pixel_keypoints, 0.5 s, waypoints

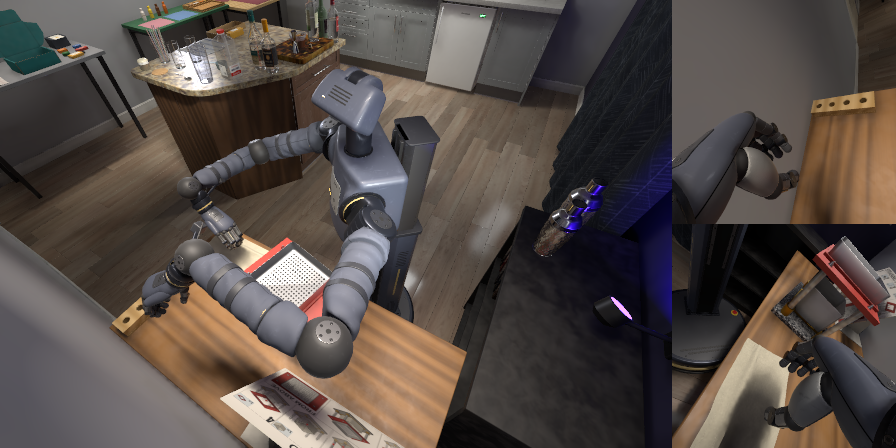R -374 48 1099, 3 66 75, 82 42 -40, 57, tips 15 11 125, 21 83 126, 4 83 125, -12 84 122, -27 86 109. L -397 186 749, -6 66 75, 99 -3 11, 25, tips 15 -27 125, 21 -67 126, 4 -67 125, -13 -67 122, -27 -69 109. Base. Camera 950, -2 -66 -75

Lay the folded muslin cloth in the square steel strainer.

R384483502385510502403524503t500500500i500500500m500500500r500500500 L320571502347610501331611502t500500500i500501501m500500500r500501500l500501500 B500500500
